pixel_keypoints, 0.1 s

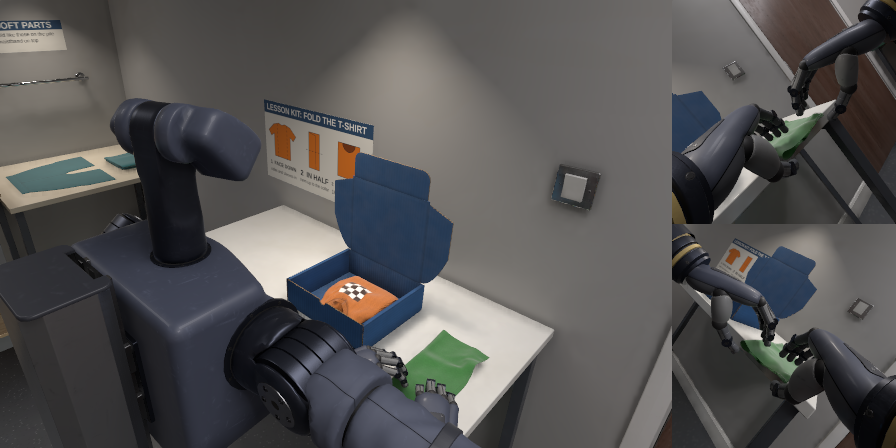R 167 365 874, 10 36 93, 13 -93 34, 42, tips 15 21 124, 21 77 125, 4 78 125, -13 78 122, -28 80 109. L 114 344 935, 68 61 41, -72 66 21, 47, tips 15 -17 124, 21 -78 125, 4 -79 125, -13 -79 122, -28 -81 110. Base. Camera 1549, 1 -90 -44

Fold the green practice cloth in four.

R591781512584805510586750512t499496500i500501500m500500501r500499500l500500500 L520701505546754504568728506t500500500i500501500m500502500r500500500l500500500 B500500500
